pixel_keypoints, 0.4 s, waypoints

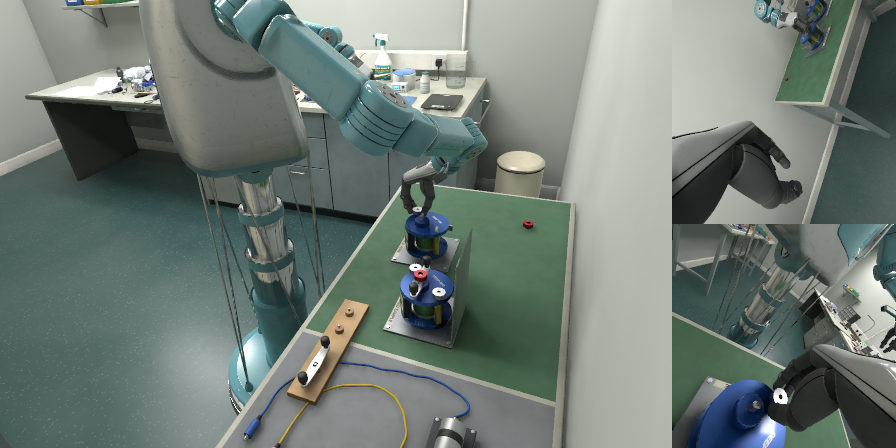R 196 -35 1065, 8 84 53, -68 -34 65, 16, tips 14 31 124, 24 62 125, 6 62 124. L 109 -433 1500, 33 64 69, -70 -33 64, 11, tips 16 -28 124, 16 -65 125, 6 -43 74. Base. Camera 656, -9 -84 -53

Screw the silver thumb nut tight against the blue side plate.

R581408500583478504577474496t503510497i499494498m500496498 L521260500t500500500i500501500m500500499
